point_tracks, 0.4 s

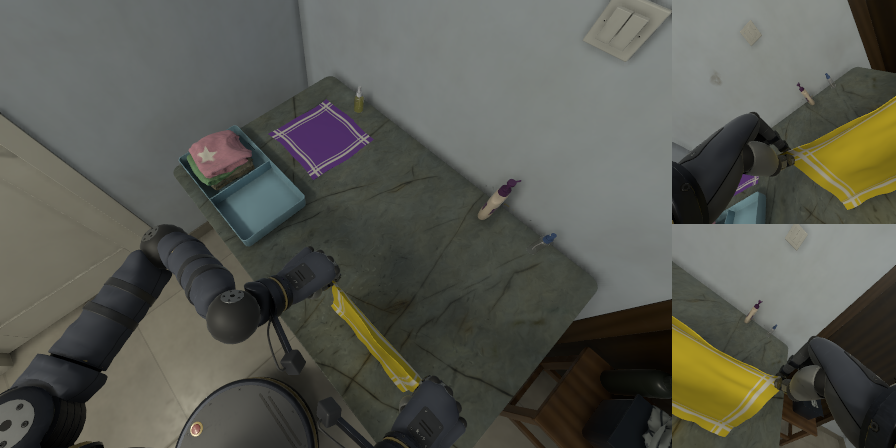R 152 277 514, 27 22 94, 71 -70 -4, 0, tips 15 41 125, 18 52 126, 6 45 63, -10 43 56, -22 41 51. L -8 111 600, 27 22 94, -71 70 3, 0, tips 16 -39 125, 18 -54 126, 6 -45 63, -10 -43 56, -22 -42 51. Base. Camera 876, -2 -44 -90
0: (424.9, 411.2, 0.402)
1: (420.0, 389.6, 0.514)
2: (428.5, 381.6, 0.514)
3: (0.015, 0.041, 0.125)
4: (0.018, 0.052, 0.126)
5: (0.006, 0.045, 0.063)
6: (-0.010, 0.043, 0.056)
7: (-0.022, 0.041, 0.051)
10: (310.2, 275.0, 0.487)
11: (327.4, 282.3, 0.600)
12: (334.5, 275.3, 0.599)
13: (0.016, -0.039, 0.125)
14: (0.018, -0.054, 0.126)
15: (0.006, -0.045, 0.063)
16: (-0.010, -0.043, 0.056)
17: (-0.022, -0.042, 0.051)
base: (0.000, 0.000, 0.000)

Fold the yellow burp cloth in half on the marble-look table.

0: (431.8, 399.3, 0.423)
1: (424.4, 382.3, 0.536)
2: (432.5, 374.6, 0.536)
3: (0.017, 0.061, 0.117)
4: (0.020, 0.033, 0.118)
7: (-0.021, 0.041, 0.052)
10: (320.3, 271.1, 0.510)
11: (334.3, 279.5, 0.622)
12: (341.3, 272.8, 0.622)
13: (0.017, -0.061, 0.117)
14: (0.020, -0.032, 0.117)
15: (0.006, -0.044, 0.063)
17: (-0.021, -0.041, 0.051)
